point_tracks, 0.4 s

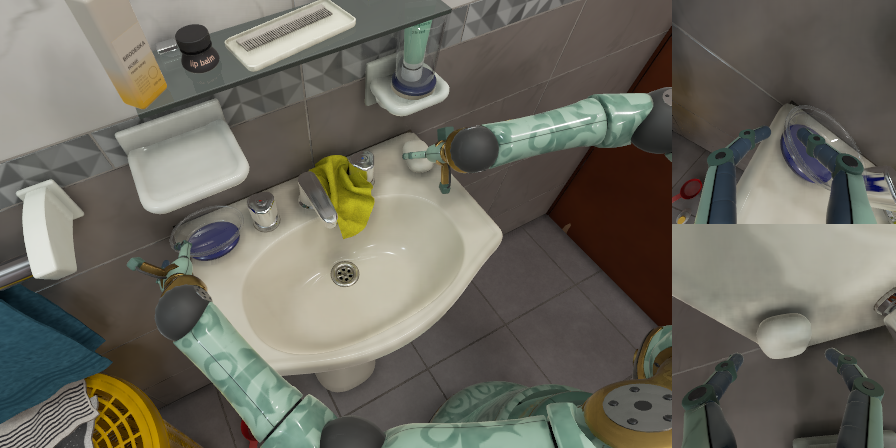R 165 -127 763, -20 -12 97, -98 10 -18, 65, tips 0 -38 96, 0 38 97. L -254 50 642, -43 -33 84, 57 -82 -3, 20, tips 0 16 96, 0 -15 97. Camera 608, -4 -55 -83
0: (455.7, 150.6, 0.646)
1: (445.8, 152.5, 0.771)
2: (402.8, 155.5, 0.755)
3: (0.000, -0.038, 0.096)
4: (0.000, 0.038, 0.097)
10: (179.4, 291.5, 0.541)
11: (178.2, 244.7, 0.641)
12: (163.8, 265.7, 0.643)
13: (0.000, 0.016, 0.096)
14: (0.000, -0.015, 0.097)

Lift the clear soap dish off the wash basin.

0: (447.4, 151.6, 0.673)
1: (439.1, 153.2, 0.798)
2: (397.4, 156.2, 0.782)
10: (180.7, 285.6, 0.569)
11: (183.2, 240.2, 0.671)
12: (168.6, 259.5, 0.673)
13: (0.000, 0.016, 0.097)
14: (0.000, -0.016, 0.097)
